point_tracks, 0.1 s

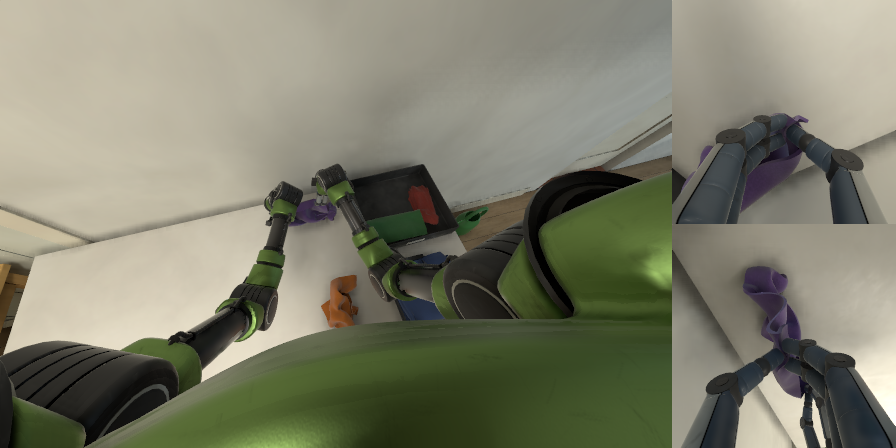R -70 -98 925, -22 48 85, 13 88 -46, 0, tips 0 -9 145, 12 6 146, -12 7 146. L -220 -17 937, 1 43 90, -94 -31 16, 0, tips 0 10 145, 12 -5 147, -12 -4 147. Base. Camera 955, 0 -44 -90
0: (323.0, 180.7, 0.823)
1: (317.7, 197.2, 0.929)
2: (318.2, 201.2, 0.920)
3: (0.000, -0.009, 0.145)
4: (0.012, 0.006, 0.146)
5: (-0.012, 0.007, 0.146)
10: (275.4, 204.4, 0.829)
11: (280.3, 218.3, 0.938)
12: (284.6, 219.7, 0.935)
13: (0.000, 0.010, 0.145)
14: (0.012, -0.005, 0.147)
15: (-0.012, -0.004, 0.147)
base: (0.000, 0.000, 0.000)

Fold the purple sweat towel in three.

0: (323.2, 179.1, 0.794)
1: (319.0, 196.2, 0.902)
2: (319.5, 200.3, 0.893)
3: (0.000, 0.013, 0.133)
4: (0.012, -0.011, 0.138)
5: (-0.012, -0.011, 0.137)
10: (272.3, 201.1, 0.793)
11: (277.8, 215.6, 0.903)
12: (281.8, 217.8, 0.898)
13: (0.000, -0.013, 0.133)
14: (0.012, 0.014, 0.137)
15: (-0.012, 0.014, 0.137)
